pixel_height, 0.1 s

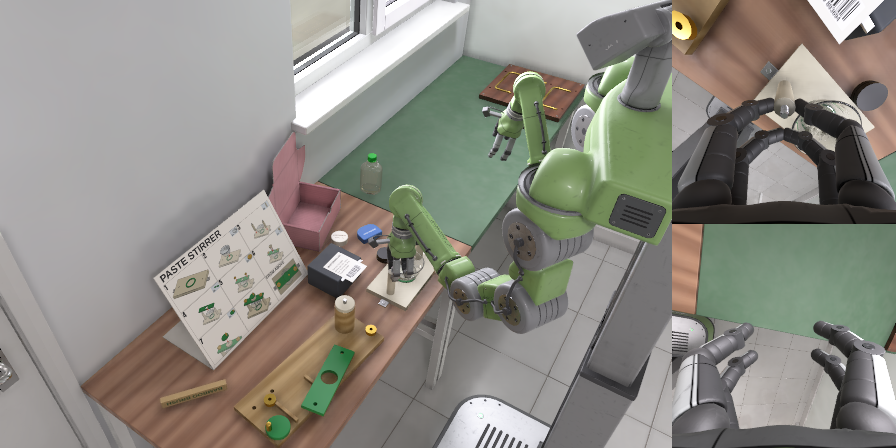R 501 1006 1491, -7 94 33, 28 -30 91, 66, tips 19 -41 147, 18 41 147, -18 41 147, -18 -41 146. L 176 1176 1120, 0 100 0, -12 0 99, 17, tips 18 16 146, 18 -16 146, -18 -5 141, -18 5 141. Base. Camera 1275, 0 67 75, 100 0 0

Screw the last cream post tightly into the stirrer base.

R499144269500500500499t500500500i500500500m500500500r500500500 L398270100500500500485t500467480i500545468m500533476r500469477 B500500500
